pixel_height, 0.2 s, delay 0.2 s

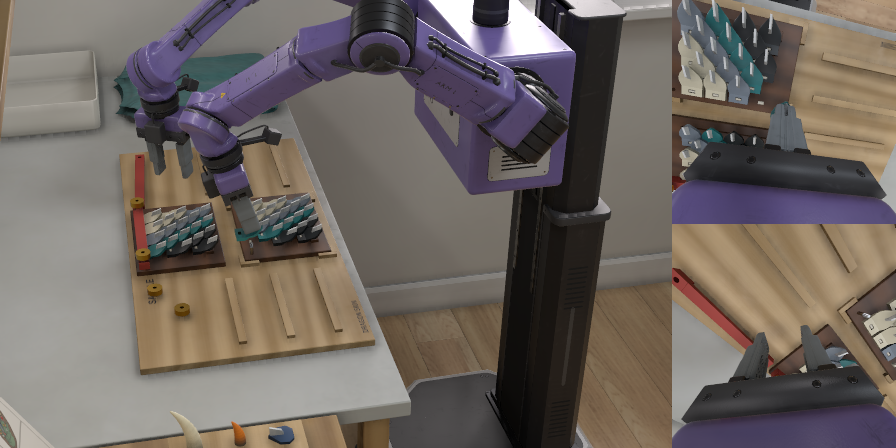R -303 969 1848, 8 99 7, 94 -5 -34, 46. L -145 957 1624, 28 96 6, 21 0 -98, 3. Base. Camera 1044, 0 51 86, 100 0 0

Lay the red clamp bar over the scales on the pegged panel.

R150160073494466504500 L257216080500500500498 B500500500
